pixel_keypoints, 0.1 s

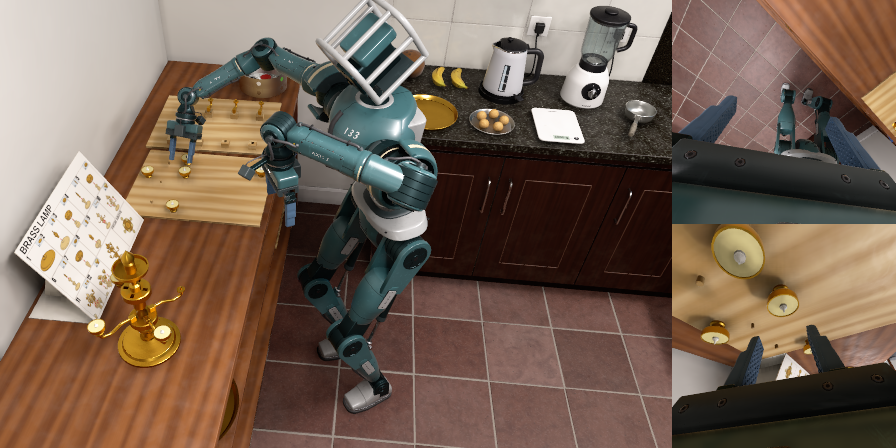R -526 -223 2133, -17 97 20, 97 20 -16, 54. L -128 -45 1450, -4 73 68, -41 -64 65, 110. Base. Camera 1407, 4 -73 -68

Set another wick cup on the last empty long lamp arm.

R350353504336403503355409503 L443408500
